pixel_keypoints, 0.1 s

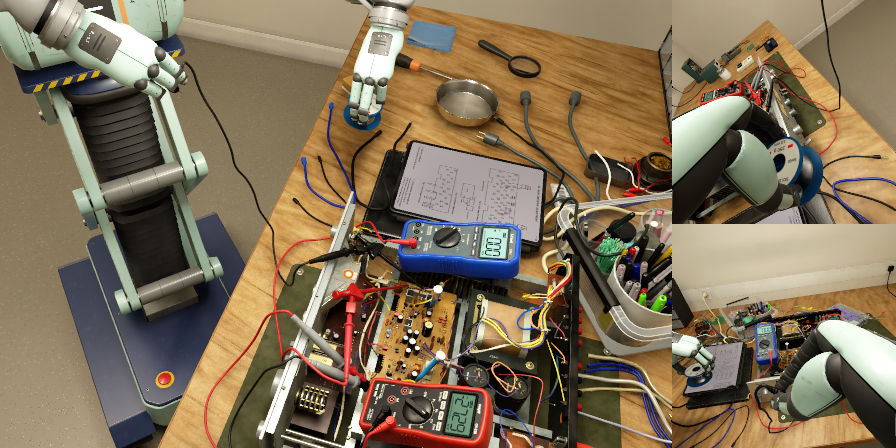R -212 -195 789, 34 14 93, 79 49 -37, 0, tips 15 37 124, 17 54 125, 6 45 63, -10 44 56. L 50 -205 1043, -5 66 75, 26 -72 65, 37, tips 15 -21 123, 23 -74 124, 7 -73 124, -10 -43 56. Camera 879, 5 -66 -75

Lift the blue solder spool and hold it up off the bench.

R279218500t503518493i503484493m500500500r500500500 L532232498529313493524334502t502480495i499512498m499509498r500501501
